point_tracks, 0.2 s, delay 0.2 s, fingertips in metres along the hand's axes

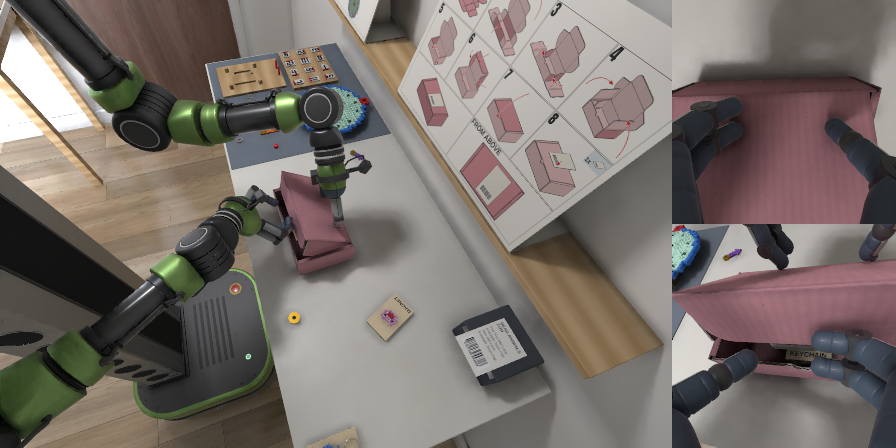R -122 -27 749, 61 -9 79, 51 80 -30, 40, tips 0 -29 129, 12 29 131, -12 28 131. L -8 -40 753, 1 52 85, 22 83 -51, 70, tips 0 44 145, 12 -43 146, -12 -43 145. Base. Camera 723, 3 -53 -85
0: (238.7, 215.4, 0.654)
1: (276.5, 201.4, 0.758)
2: (288.4, 221.9, 0.740)
3 thumb: (0.000, -0.029, 0.129)
4 index: (0.012, 0.029, 0.131)
5 middle: (-0.012, 0.028, 0.131)
10: (330.5, 172.2, 0.650)
11: (335.9, 221.9, 0.730)
12: (327.5, 190.9, 0.776)
13 thumb: (0.000, 0.044, 0.145)
14 index: (0.012, -0.043, 0.146)
15 middle: (-0.012, -0.043, 0.145)
base: (0.000, 0.000, 0.000)

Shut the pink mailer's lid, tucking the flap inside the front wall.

0: (240.4, 218.8, 0.665)
1: (274.7, 206.7, 0.774)
2: (286.4, 227.5, 0.756)
3 thumb: (0.000, -0.028, 0.129)
4 index: (0.012, 0.031, 0.132)
10: (327.3, 175.8, 0.654)
11: (332.7, 224.8, 0.734)
12: (324.6, 193.7, 0.780)
13 thumb: (0.000, 0.044, 0.144)
15 middle: (-0.012, -0.043, 0.146)
